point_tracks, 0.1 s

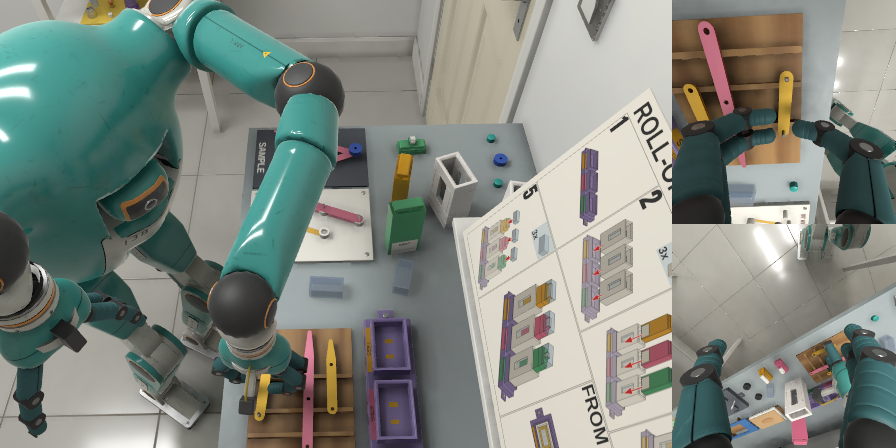R -280 158 642, 1 58 81, 49 -71 50, 126, tips 0 -75 146, 12 74 147, -12 74 147. L -102 223 814, 0 58 82, -100 -7 4, 15, tips 0 17 130, 12 -16 131, -12 -16 131. Base. Camera 823, -1 -58 -81
0: (38.8, 316.3, 0.544)
1: (35.3, 422.4, 0.605)
2: (128.5, 312.8, 0.679)
3: (0.000, -0.075, 0.146)
4: (0.012, 0.074, 0.147)
5: (-0.012, 0.074, 0.147)
10: (253.2, 346.2, 0.716)
11: (250.3, 379.5, 0.815)
12: (275.0, 381.5, 0.813)
13: (0.000, 0.017, 0.130)
14: (0.012, -0.016, 0.131)
15: (-0.012, -0.016, 0.131)
base: (0.000, 0.000, 0.000)

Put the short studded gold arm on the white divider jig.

0: (38.9, 316.4, 0.544)
1: (35.4, 422.5, 0.605)
2: (128.5, 312.9, 0.679)
10: (253.8, 349.3, 0.725)
11: (250.7, 381.8, 0.823)
12: (275.5, 384.0, 0.822)
14: (0.012, -0.015, 0.131)
15: (-0.012, -0.015, 0.131)
